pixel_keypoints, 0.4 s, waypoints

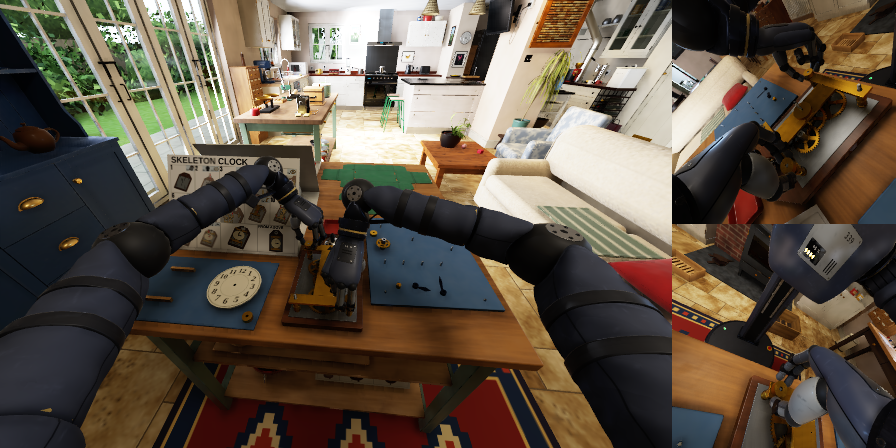R 30 161 494, 0 80 60, -31 57 -76, 24, tips 17 28 124, 24 67 125, 6 66 125, -10 43 56, -22 42 51. L -78 53 640, -1 80 60, -94 -21 27, 18, tips 15 -30 124, 24 -63 126, 6 -63 125, -10 -40 65, -21 -40 59. Base. Camera 509, 0 -80 -60

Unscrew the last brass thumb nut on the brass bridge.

R515551497522601486503616511t499498500i500501500m500502500r500497507l501497506 L469473501468527488476524514t502485496i498510497m500507497r500500496l501500497 B500500500
